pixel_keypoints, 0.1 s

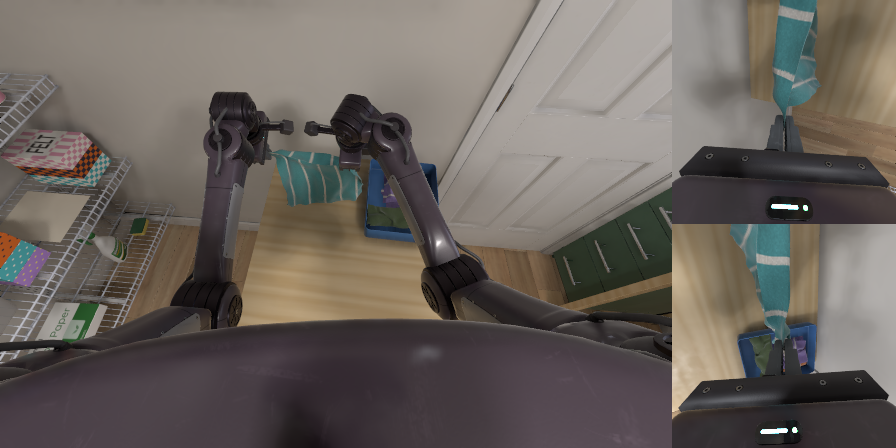R 38 -168 703, 3 13 99, 9 -99 12, 2. L -184 -186 714, 4 13 99, -9 99 -12, 2. Base. Camera 1589, 0 -49 -87

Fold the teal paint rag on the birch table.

R513377512511410511512402509 L413366508429400507429392506 B500500500
